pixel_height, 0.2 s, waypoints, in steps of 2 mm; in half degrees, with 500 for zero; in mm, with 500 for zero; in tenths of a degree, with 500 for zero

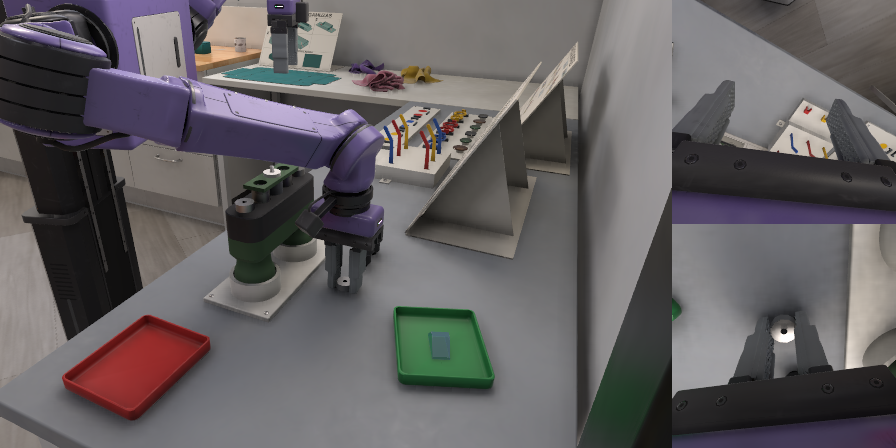R 20 403 602, 0 100 0, -91 0 41, 24. L -100 155 1023, 0 100 0, 10 0 99, 94. Base. Camera 1269, 1 46 89, 100 -2 0

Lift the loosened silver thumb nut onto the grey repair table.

R344279433500500500518 L285062557 B500500500
